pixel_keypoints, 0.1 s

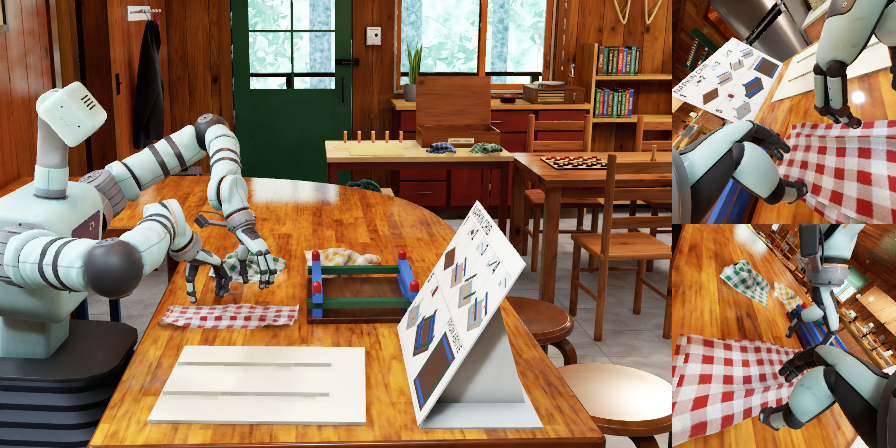R -261 143 1724, -3 95 30, 75 -18 63, 46, tips 13 10 104, 18 69 105, 4 69 105. L -172 121 1803, -2 98 19, -75 -14 64, 40, tips 13 -13 104, 18 -65 105, 3 -66 105. Base. Camera 1626, 0 -97 -24

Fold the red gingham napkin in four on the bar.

R374521501359611502391599501t500500500i500500500m500500500 L414502505403581504426588505t500500500i500500500m500500500 B500500500
